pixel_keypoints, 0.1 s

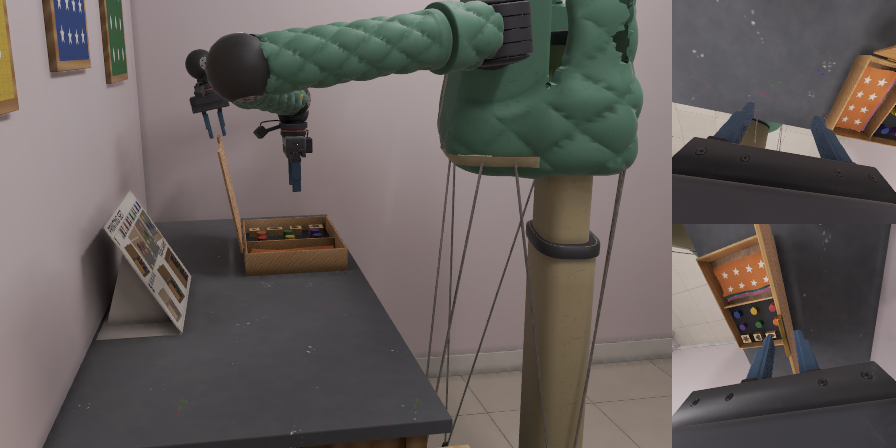R -361 -277 2100, 20 94 27, -97 23 -10, 28. L -103 -101 1723, 1 97 25, -16 -24 96, 79. Base. Camera 635, -1 -97 -24

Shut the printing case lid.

R372309501388365501376369501 L457367500 B500500500
